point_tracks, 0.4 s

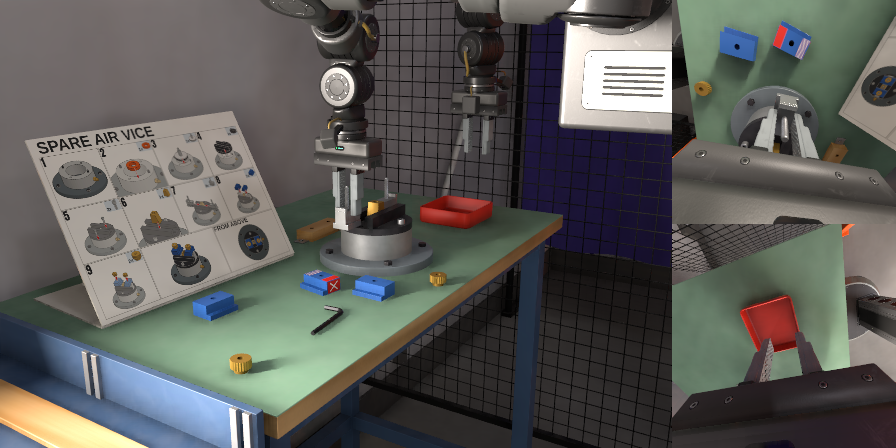R 305 -165 1538, 2 96 28, 78 16 -60, 32. L 21 -30 1235, 1 96 28, -82 -15 55, 21. Base. Camera 427, -2 -96 -27
0: (478.2, 90.3, 1.505)
1: (465.4, 145.4, 1.554)
2: (487.1, 147.6, 1.522)
10: (346.7, 137.1, 1.202)
11: (337.6, 204.3, 1.247)
12: (357.3, 207.4, 1.224)
base: (0.000, 0.000, 0.000)

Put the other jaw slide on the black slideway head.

0: (478.2, 90.2, 1.505)
1: (465.5, 145.4, 1.554)
2: (487.2, 147.6, 1.522)
10: (349.1, 138.8, 1.206)
11: (344.8, 206.6, 1.244)
12: (354.7, 208.2, 1.233)
